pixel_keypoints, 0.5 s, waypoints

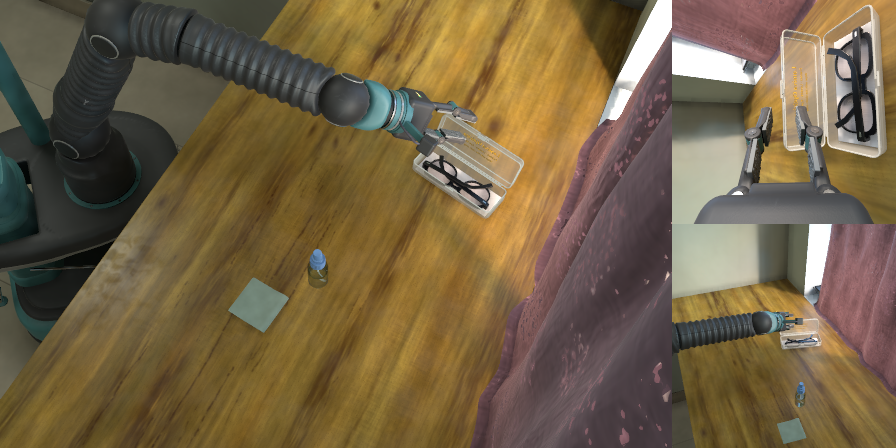R 211 -166 1253, 86 11 50, -38 78 49, 30. Camera 1098, 1 -49 -87

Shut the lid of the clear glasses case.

R589283491635332513617366491
